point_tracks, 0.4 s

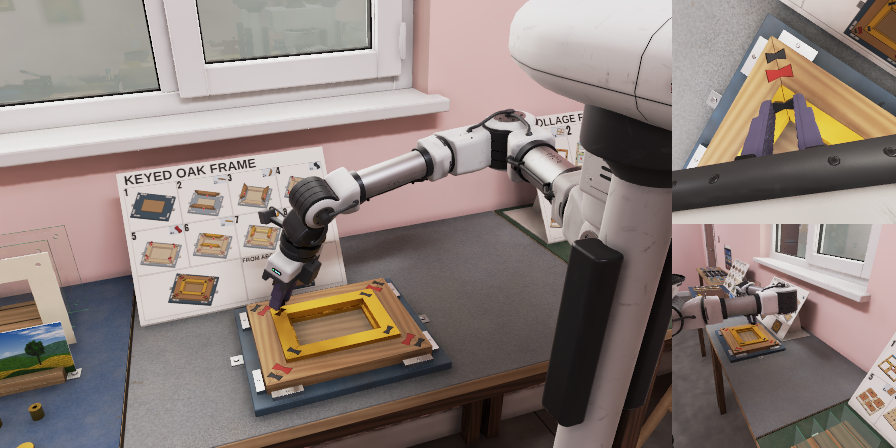R -101 135 965, -30 76 58, 48 -41 78, 21. Base. Camera 613, -5 -90 -44
0: (296.4, 249.2, 0.895)
1: (273.2, 303.1, 0.949)
2: (285.7, 291.6, 0.981)
base: (0.000, 0.000, 0.000)

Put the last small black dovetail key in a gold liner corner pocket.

0: (297.2, 255.6, 0.900)
1: (277.3, 305.7, 0.962)
2: (283.4, 299.9, 0.978)
